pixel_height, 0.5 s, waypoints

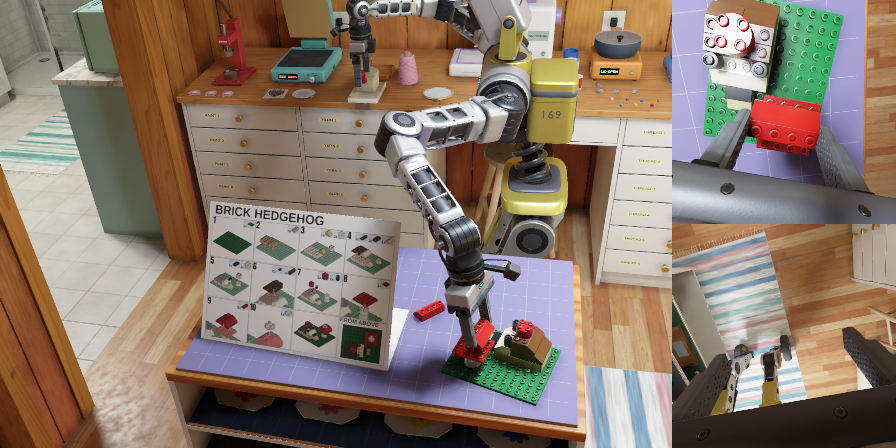R 20 790 2049, 0 100 0, 24 0 97, 110. L 203 918 1004, 18 98 -11, -55 1 -84, 63. Base. Camera 1019, -4 55 84, 100 8 0

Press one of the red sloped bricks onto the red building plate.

R362075229 L478337086499497500490 B501500500
